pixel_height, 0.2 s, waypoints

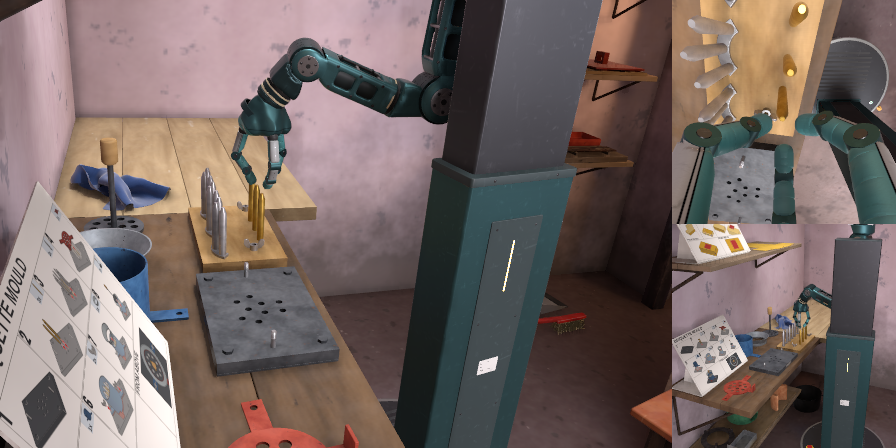R -111 387 1122, 0 100 0, 100 0 -5, 25, tips 0 -21 153, 18 10 152, -18 10 152. Base. Camera 539, 3 39 92, 100 -8 0

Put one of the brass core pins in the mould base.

R261178149500500500501t500500500i500500500m500500500 B500500500
